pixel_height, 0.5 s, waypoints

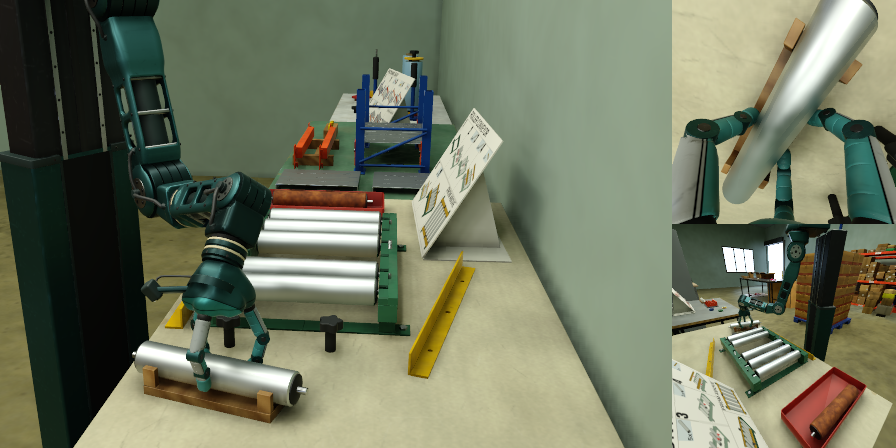R -160 512 874, -2 100 -6, 35 7 93, 60, tips 0 -41 153, 32 18 153, -32 19 153. Base. Camera 551, 0 32 95, 100 -1 0

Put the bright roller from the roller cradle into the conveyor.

R220363043500500500468t500535485i466480481m535480481 B500500500
